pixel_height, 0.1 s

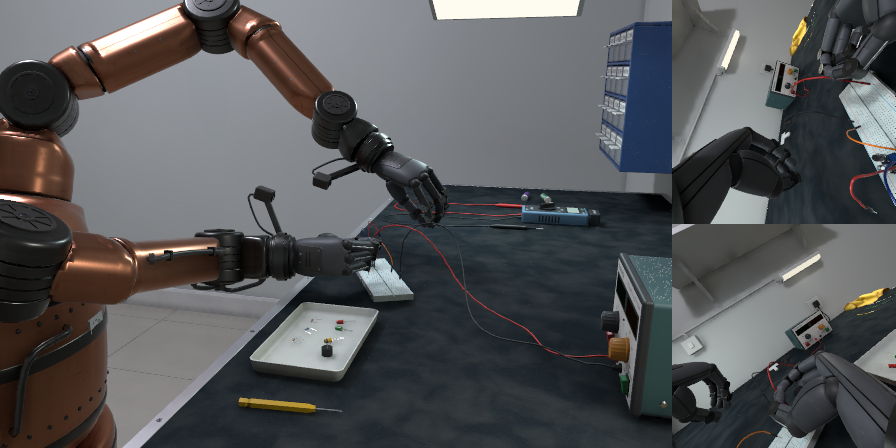R 54 234 838, 84 4 55, 55 -8 -83, 0, tips 15 33 91, 16 43 92, 6 38 54, -9 36 47. L 136 219 915, 47 88 4, -56 26 78, 4, tips 13 -31 104, 18 -48 105, 3 -48 105, -11 -48 102. Camera 301, 0 24 97, 100 1 0

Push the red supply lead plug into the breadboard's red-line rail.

R374245062502500497500t500506497i501495497m500500500r500500501 L426219082500500500501t500501500i500500500m500500500r500499500
